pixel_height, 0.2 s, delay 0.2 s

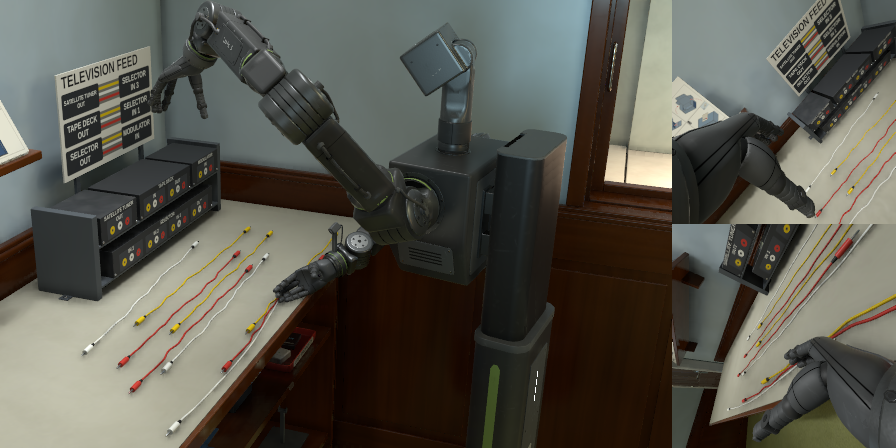R -65 838 1808, -30 -8 -95, -83 51 22, 81, tips 13 -10 103, 18 89 104, 5 89 105, -9 92 101, -16 84 87. L -283 420 1686, 0 100 0, 88 0 -48, 81, tips 13 10 103, 18 -89 104, 3 -90 105, -11 -90 102, -24 -88 86. Base. Camera 892, 1 36 93, 100 -3 0

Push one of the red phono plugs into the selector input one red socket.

R298285053495497499500t500500500i500500500m498501500r498498501l486510495 L183108473 B500500500
